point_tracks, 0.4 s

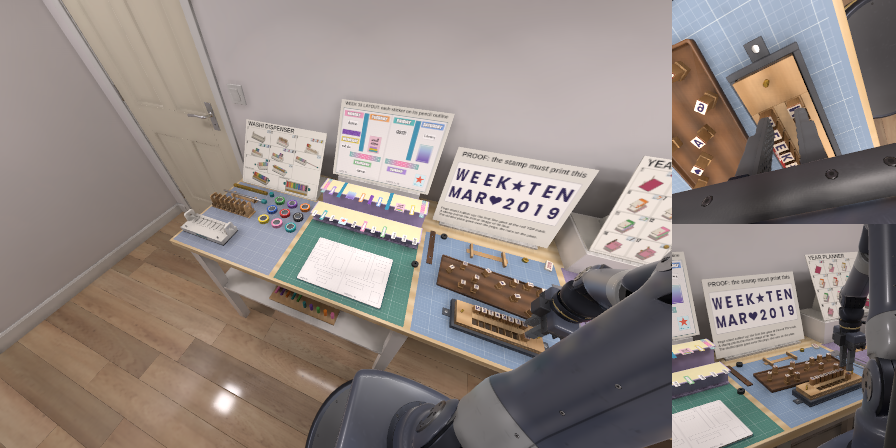R 517 275 591, 0 69 73, -50 63 -59, 24. Base. Camera 686, 0 -69 -72
0: (564.7, 308.5, 0.503)
1: (530.9, 319.8, 0.604)
2: (531.2, 334.9, 0.577)
base: (0.000, 0.000, 0.000)

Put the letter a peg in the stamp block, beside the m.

0: (557.1, 281.5, 0.550)
1: (532.9, 300.3, 0.642)
2: (520.8, 304.8, 0.633)
